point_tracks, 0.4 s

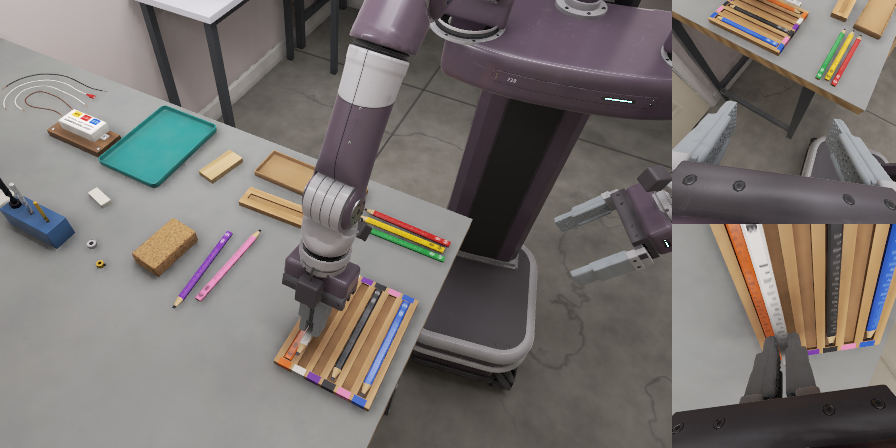R -34 148 735, -14 79 59, 89 37 -28, 11. L 350 35 719, -74 42 53, 9 -72 69, 94. Camera 1522, 1 -63 -78
0: (322.3, 262.0, 0.664)
1: (303.4, 317.0, 0.739)
2: (321.4, 325.7, 0.731)
10: (662.1, 211.9, 0.656)
11: (563.8, 219.2, 0.759)
12: (583.2, 277.6, 0.680)

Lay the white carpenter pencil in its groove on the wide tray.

0: (326.3, 273.6, 0.678)
1: (310.9, 328.3, 0.752)
2: (322.3, 333.9, 0.746)
10: (662.2, 212.0, 0.656)
11: (563.9, 219.3, 0.759)
12: (583.3, 277.7, 0.680)
